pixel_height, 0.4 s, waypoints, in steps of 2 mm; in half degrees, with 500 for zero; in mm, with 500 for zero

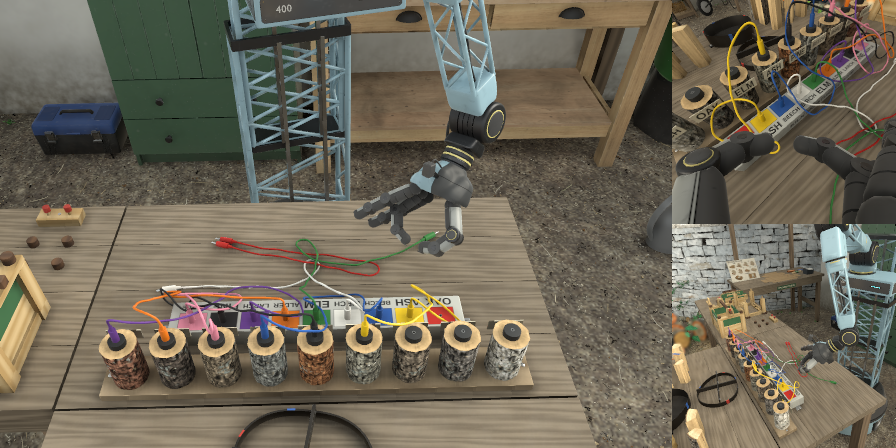R 139 811 795, -46 65 -60, -73 11 67, 22, tips 0 -24 158, 30 125 157, 0 22 160, -30 123 158. Camera 1751, -1 69 73, 100 1 0

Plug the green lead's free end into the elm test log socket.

R424221459550513453499t500500500i500500500m500501500r500502498
